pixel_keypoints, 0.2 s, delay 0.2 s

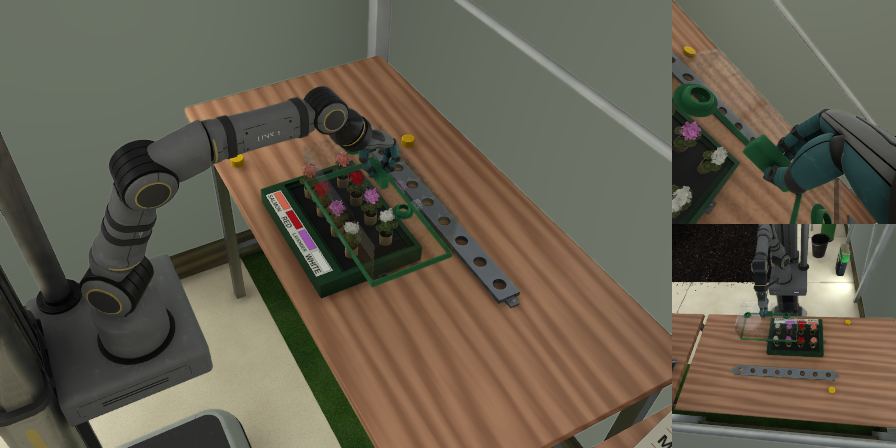R 81 -104 1281, 5 70 72, 90 -35 28, 11, tips 13 26 104, 17 50 105, 4 50 105. Base. Camera 1116, -1 -71 -70

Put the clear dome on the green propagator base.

R513293562512369559520364557t501513496i500493498m500495498
